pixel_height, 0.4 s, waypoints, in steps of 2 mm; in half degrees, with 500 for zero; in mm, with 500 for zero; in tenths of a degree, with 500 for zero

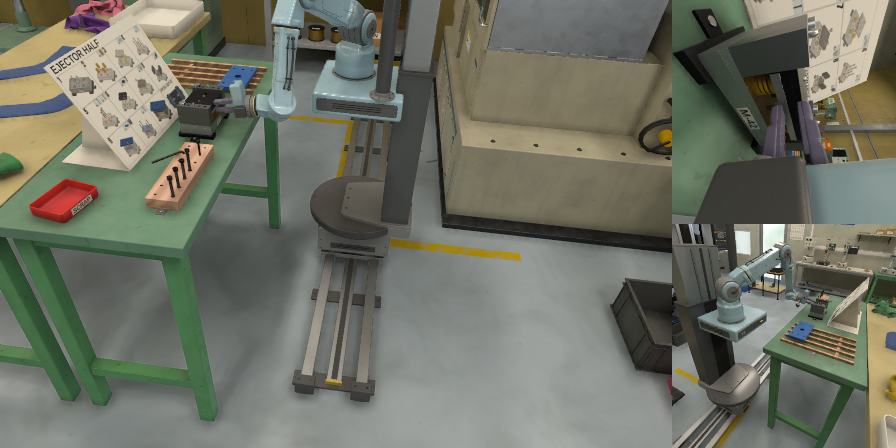R -326 704 1411, -98 15 13, -15 -99 2, 14. Base. Camera 1597, 3 63 78, 100 -4 0

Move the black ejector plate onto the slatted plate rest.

R214106446500500500501 B500500500
